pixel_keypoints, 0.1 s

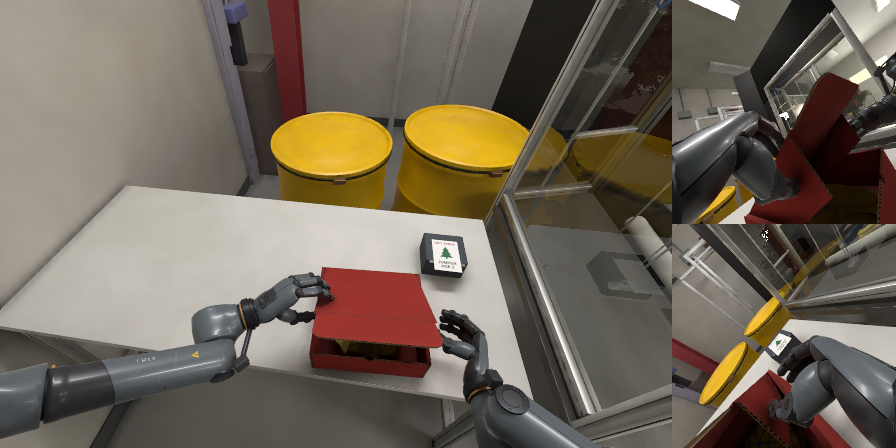R 230 219 655, -61 -39 69, 79 -26 55, 36, tips 17 20 123, 26 73 125, 6 73 125, -15 73 121. L -35 179 656, 77 28 57, -49 84 25, 40, tips 17 -18 123, 26 -76 125, 6 -74 124, -15 -69 121. Base. Head 7 46. Camera 769, 0 -70 -72

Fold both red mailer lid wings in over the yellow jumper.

R654705503593658502610640507t500496500i500500500m500500500r500500500 L435614504478636503489609504t501499500i500501500m500501500r500500500 B500500500
